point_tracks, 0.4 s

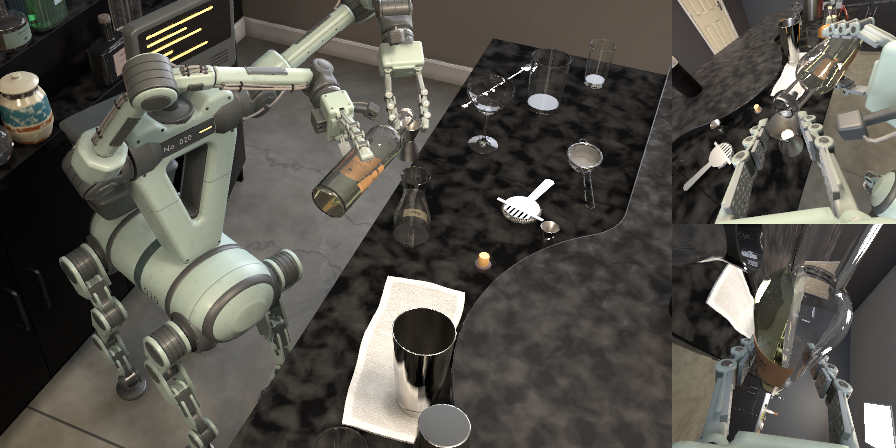R 48 -102 1504, 35 75 -56, 5 -61 -79, 67. L 143 -197 1618, 11 96 -27, -99 8 -9, 42. Camera 1119, 0 -75 -66
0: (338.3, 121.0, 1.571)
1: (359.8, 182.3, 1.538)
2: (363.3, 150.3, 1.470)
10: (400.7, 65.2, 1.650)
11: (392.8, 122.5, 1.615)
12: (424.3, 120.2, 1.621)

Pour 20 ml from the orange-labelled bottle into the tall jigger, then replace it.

0: (338.4, 119.1, 1.569)
1: (359.8, 178.4, 1.531)
2: (363.4, 149.1, 1.470)
10: (400.3, 64.7, 1.650)
11: (394.8, 121.8, 1.615)
12: (421.5, 119.8, 1.620)
